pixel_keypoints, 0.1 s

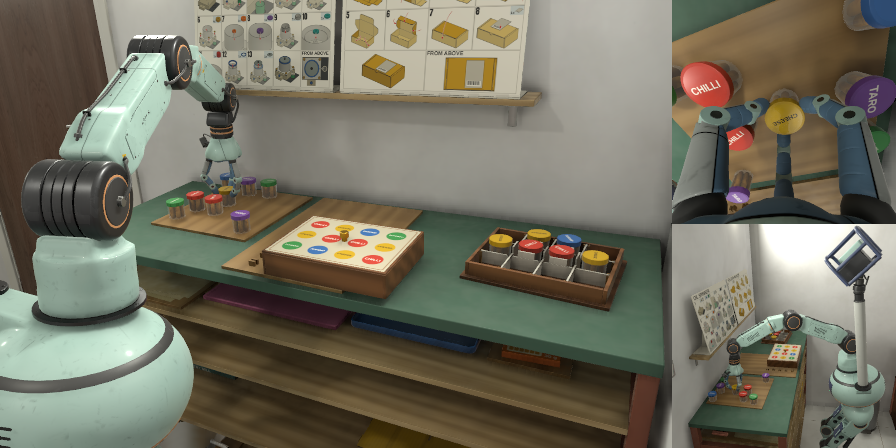R -298 -94 1560, 0 91 42, 96 -11 25, 40, tips 0 -27 146, 25 13 146, -24 14 147. Base. Camera 535, -5 -93 -37

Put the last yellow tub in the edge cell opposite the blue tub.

R387384500382448501398445499t500513494i480490491m520489490 B500500500
